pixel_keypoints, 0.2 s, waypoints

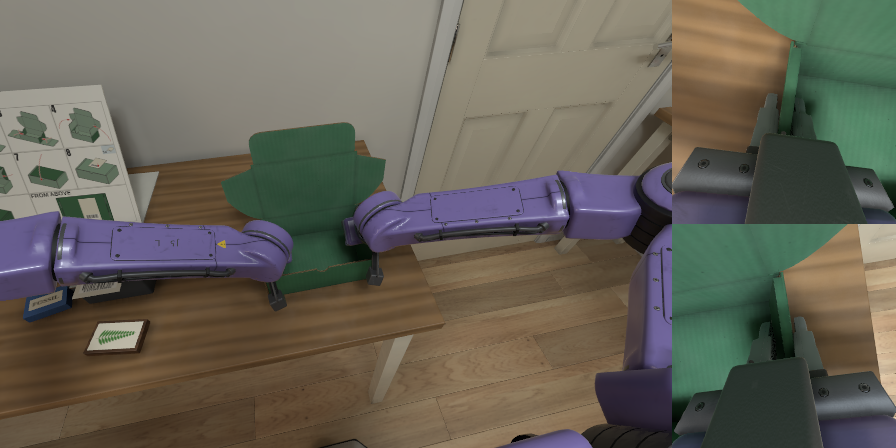R 54 17 689, -9 10 99, 98 -19 11, 24. L -149 58 671, -20 9 98, 97 -9 21, 16. Base. Camera 572, 0 -65 -76

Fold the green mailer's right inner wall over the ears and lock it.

R534507514519515514533511510 L429546513436541509422543511 B500500500
